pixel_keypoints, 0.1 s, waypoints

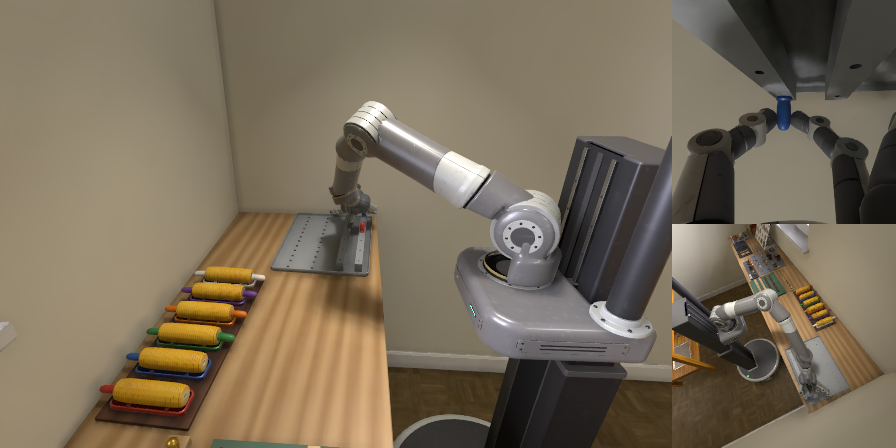R 109 -57 1496, 30 19 94, -93 -16 33, 14, tips 0 -20 176, 30 122 160, 0 17 179, -30 124 157. Base. Camera 660, 1 -90 -43

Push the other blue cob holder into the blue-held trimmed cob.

R518466499528476501524475498t500508496i500495504m500486494r500493506 B500500501
